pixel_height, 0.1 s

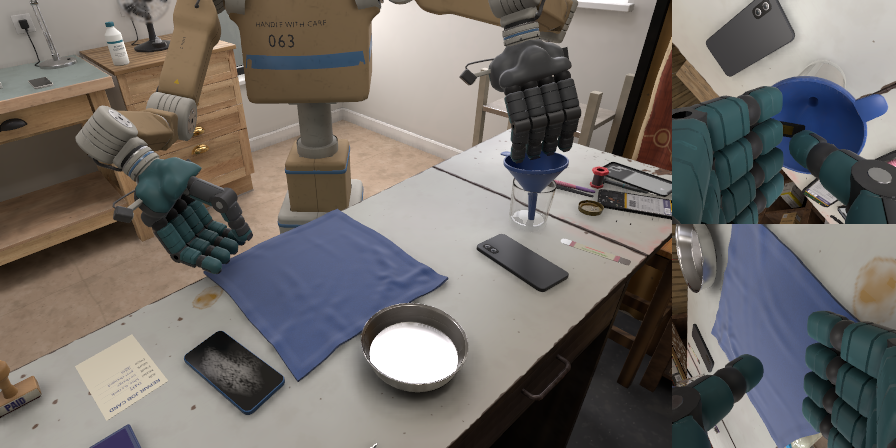R -214 462 663, 70 67 -25, -63 75 23, 36, tips 0 -32 180, 43 30 183, 14 30 183, -14 30 183, -43 30 183. L 350 373 797, 19 92 -35, 0 36 93, 5, tips 0 19 181, 43 -12 184, 14 -12 184, -14 -12 184, -43 -12 184. Camera 550, -3 55 83, 100 6 0

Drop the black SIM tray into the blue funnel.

R229238088500500500501t500500500i500500500m500500500r500500500l500500500 L539138175502496502495t500485494i500506498m500506498r500506498l500506498
